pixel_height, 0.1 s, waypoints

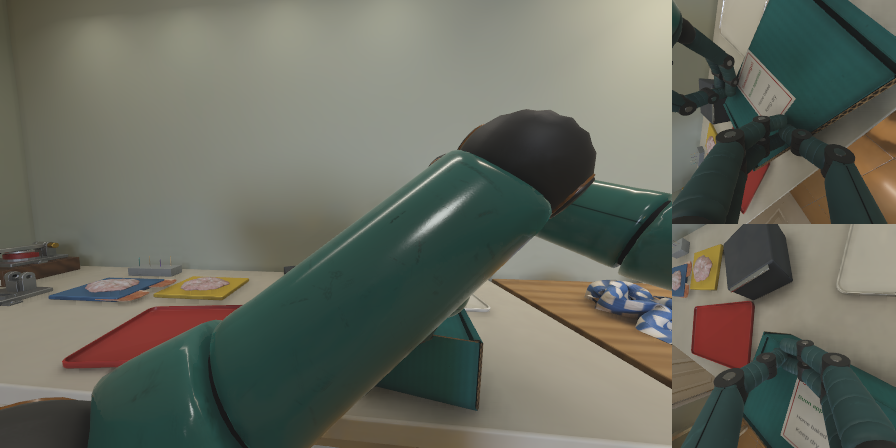R 58 145 429, -52 80 30, 85 49 17, 0, tips 0 -5 145, 12 4 146, -12 4 146. L 79 155 300, -17 76 63, 35 64 -68, 0, tips 0 3 143, 12 -5 146, -12 -5 146. Base. Camera 256, 0 9 100, 100 0 0

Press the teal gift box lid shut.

R365276111t500503499i500498499m500499500 L391315100499499500501t500501500i500501500m500502499 B500500500
